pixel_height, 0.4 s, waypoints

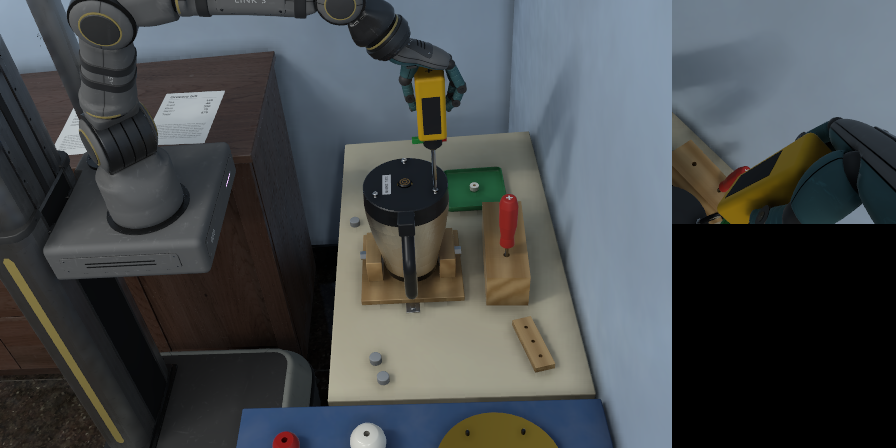R 68 578 878, 2 100 2, 100 -2 -5, 36, tips 12 12 104, 17 60 105, 4 61 105. Base. Camera 952, -9 67 74, 99 13 0

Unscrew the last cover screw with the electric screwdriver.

R433100376501500501486t503535489i499477492m500487496 B499499500
